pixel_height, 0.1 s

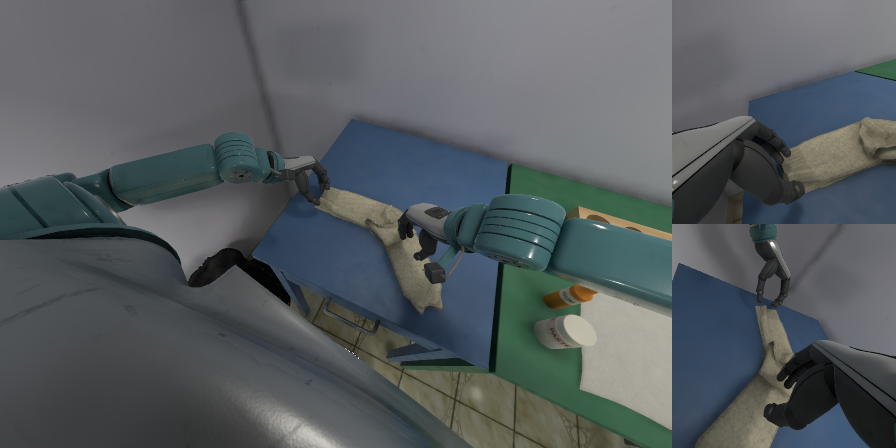R 157 414 212, 2 100 -4, -31 4 95, 35, tips 15 21 124, 21 72 125, 4 71 126. L -39 439 370, 44 88 -17, -35 -1 -94, 38, tips 15 -20 125, 21 -73 125, 4 -73 125. Base. Camera 606, 0 85 53, 100 0 0

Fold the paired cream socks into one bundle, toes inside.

R423265180503508502501t500499500i500501500m500499500 L317189169494500483499t500500500i500500500m500500500 B500500500
